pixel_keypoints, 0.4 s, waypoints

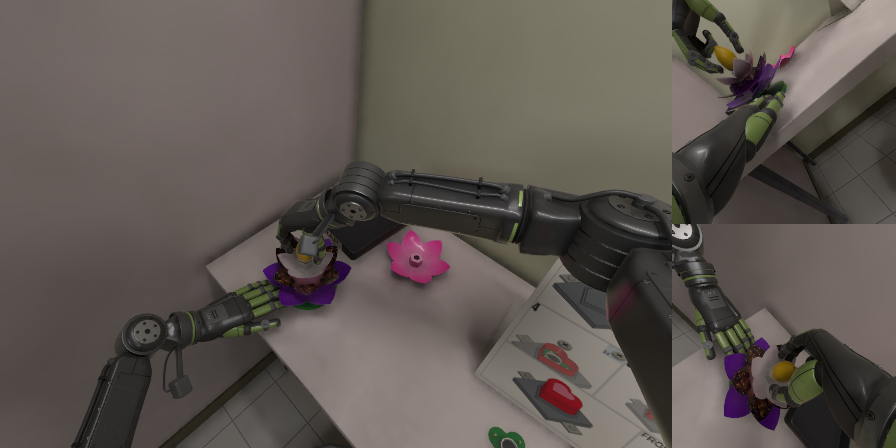R -61 53 630, 1 67 75, -84 -40 36, 43, tips 15 18 124, 24 76 125, 7 76 126, -10 40 66, -22 40 59. L -169 223 697, 29 48 83, -78 62 -9, 30, tips 56 -104 74, 27 -144 96, 4 -153 102, -17 -145 97, -40 -123 85. Base. Head 7 49. Camera 1417, 0 -66 -75

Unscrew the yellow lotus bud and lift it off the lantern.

R462473503471558489464519517t500500500i501500500m500500500r500500499l501500501 L390636511413668507426652507t500500500i500500500m499520517r500500499l500500500 B500500500
